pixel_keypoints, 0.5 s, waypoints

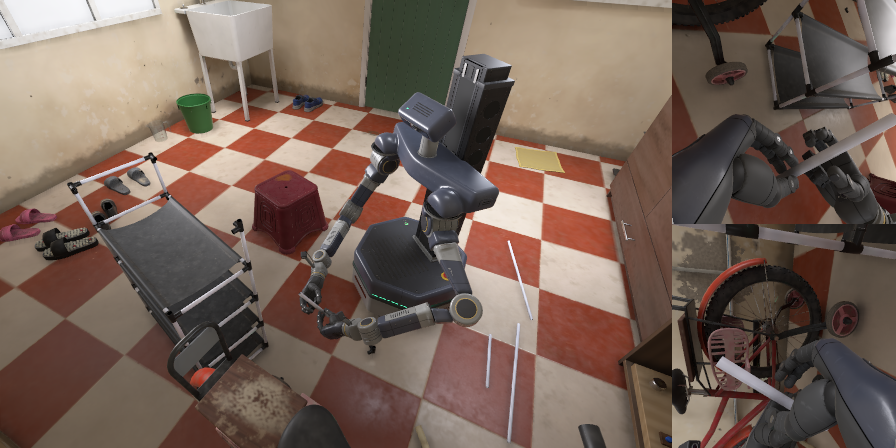R -82 300 1235, 33 38 -87, -71 70 3, 32, tips 16 23 125, 24 70 126, 6 70 125, -10 40 66, -22 39 59. L -47 337 1246, -33 -39 86, 69 -72 -6, 7, tips 15 -34 125, 25 -55 126, 6 -56 125, -10 -43 55, -22 -42 50. Base. Camera 1392, 1 -74 -67

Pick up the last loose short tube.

R469593500480615500474623500t499511500i500488500m500489501r500500500l500500500 L497665500488631500485634500t502487496i498508497m500505497r500500500l500500500 B500500500
